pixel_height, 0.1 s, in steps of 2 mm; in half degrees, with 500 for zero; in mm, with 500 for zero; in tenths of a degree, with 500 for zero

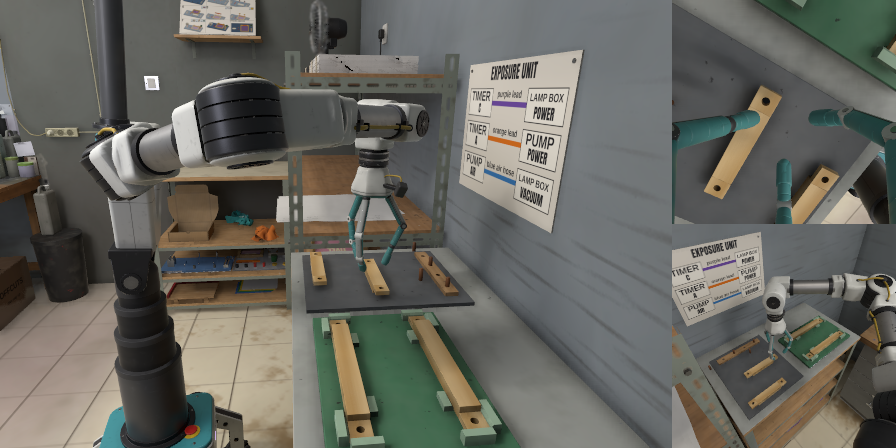R 73 344 823, -1 100 0, -99 -1 -11, 54, tips 0 -33 200, 29 17 200, -29 17 200. Base. Camera 1307, 0 30 95, 100 -1 0

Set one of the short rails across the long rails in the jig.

R371254475500500499499t500500500i500500500m500500500 B500500500
